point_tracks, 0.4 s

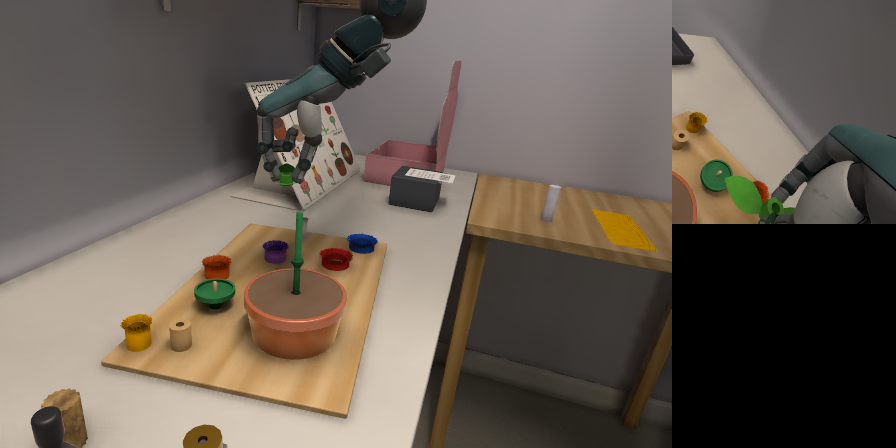R -64 -68 576, -7 92 37, -99 -12 10, 5, tips 15 33 125, 16 61 126, 6 44 69. Camera 1130, 7 -93 -37
0: (288.8, 74.3, 0.531)
1: (294.9, 171.7, 0.575)
2: (276.6, 169.7, 0.577)
3: (0.015, 0.033, 0.125)
4: (0.016, 0.061, 0.126)
5: (0.006, 0.044, 0.069)

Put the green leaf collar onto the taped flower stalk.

0: (303.7, 73.5, 0.458)
1: (307.8, 184.8, 0.502)
2: (290.3, 183.7, 0.501)
3: (0.016, 0.039, 0.123)
4: (0.016, 0.054, 0.125)
5: (0.006, 0.044, 0.070)
